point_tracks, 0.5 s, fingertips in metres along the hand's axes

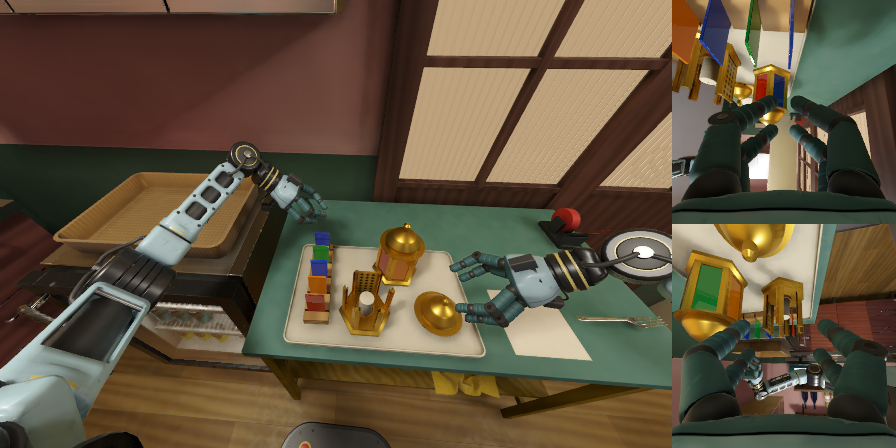R 248 129 432, -69 39 62, -24 68 -69, 69, tips 19 -43 131, 19 43 131, -19 43 131, -19 -43 131. L -48 -29 604, 73 52 44, 3 -67 74, 12, tips 19 14 131, 19 -14 131, -19 -14 131, -19 14 131. Base. Camera 1410, 0 -72 -70
0: (541.5, 274.9, 0.358)
1: (460.0, 271.0, 0.463)
2: (467.3, 312.3, 0.401)
3 thumb: (0.019, -0.043, 0.131)
4 index: (0.019, 0.043, 0.131)
5 middle: (-0.019, 0.043, 0.131)
6 ring: (-0.019, -0.043, 0.131)
10: (279.6, 186.0, 0.551)
11: (317.5, 208.6, 0.616)
12: (316.5, 216.2, 0.592)
13 thumb: (0.019, 0.014, 0.131)
14 index: (0.019, -0.014, 0.131)
15 middle: (-0.019, -0.014, 0.131)
16 ring: (-0.019, 0.014, 0.131)
base: (0.000, 0.000, 0.000)

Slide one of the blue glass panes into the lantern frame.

0: (541.2, 274.8, 0.358)
1: (459.9, 270.9, 0.463)
2: (467.2, 312.2, 0.401)
4 index: (0.019, 0.044, 0.131)
10: (288.1, 181.2, 0.543)
11: (324.2, 205.3, 0.612)
12: (323.3, 213.2, 0.589)
14 index: (0.019, -0.015, 0.131)
15 middle: (-0.019, -0.015, 0.131)
16 ring: (-0.019, 0.015, 0.131)
